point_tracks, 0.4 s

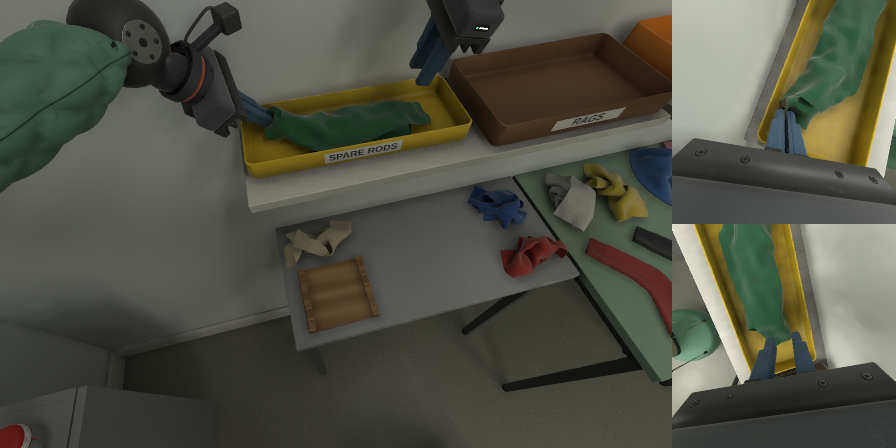R 126 -226 459, -22 37 90, -19 -92 33, 23. L -119 -172 505, 49 7 87, 38 88 -29, 2. Base. Camera 748, -3 -52 -85
0: (471.3, -20.4, 0.351)
1: (425.5, 78.9, 0.452)
2: (417.1, 56.5, 0.466)
10: (195.8, 80.4, 0.401)
11: (263.1, 120.9, 0.502)
12: (258.9, 110.1, 0.508)
base: (0.000, 0.000, 0.000)

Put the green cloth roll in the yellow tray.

0: (472.2, -12.4, 0.353)
1: (427.0, 84.3, 0.455)
2: (418.3, 61.8, 0.469)
10: (196.0, 80.4, 0.400)
11: (263.1, 120.4, 0.502)
12: (259.2, 110.6, 0.508)
